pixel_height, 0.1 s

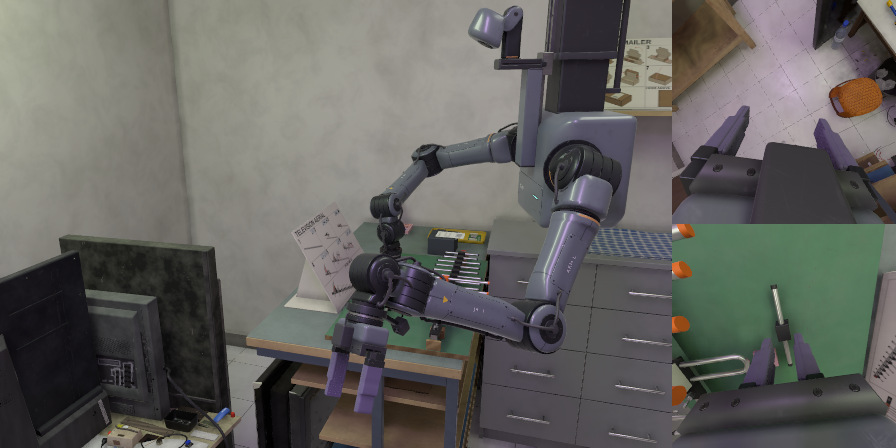R 159 702 1596, 0 100 0, -95 0 32, 29. L 9 527 779, -24 88 -41, -46 27 85, 94. Base. Camera 769, -1 28 96, 100 2 0

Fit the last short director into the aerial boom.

R389295058500500500500 L347396243
